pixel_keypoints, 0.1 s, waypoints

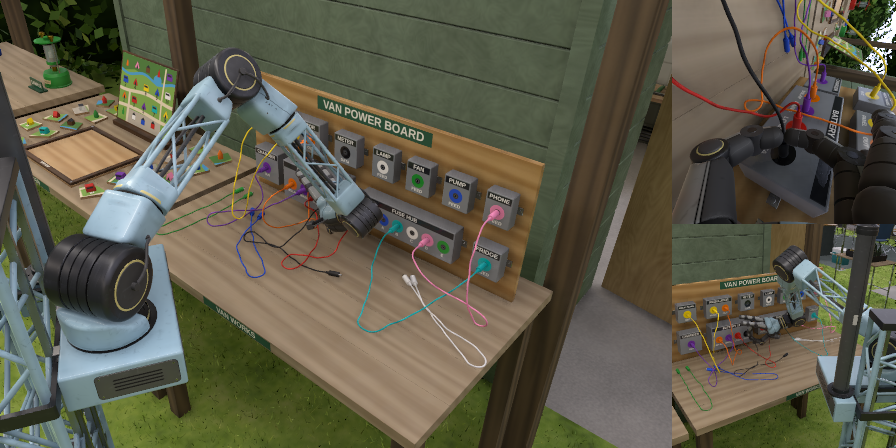R -47 -51 1698, -40 -12 91, -30 -92 -25, 0, tips 0 -13 158, 30 116 164, 0 10 160, -30 116 164. Base. Camera 985, 1 -84 -54

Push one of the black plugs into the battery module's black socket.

R500479501484480501482466500t500496499i500507495m500504499r500506496 B500500500
